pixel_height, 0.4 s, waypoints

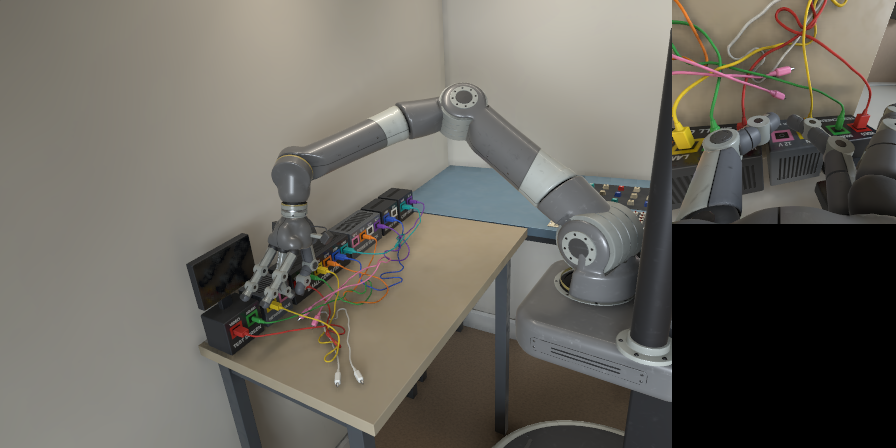R -171 576 985, -14 97 -18, -58 -23 -78, 9, tips 0 -18 175, 30 126 156, 0 14 177, -30 125 156. Base. Camera 653, -5 40 92, 99 13 0

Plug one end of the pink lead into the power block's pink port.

R310279100508500493515t500493501i500500500m500508502r500500500 B500500500
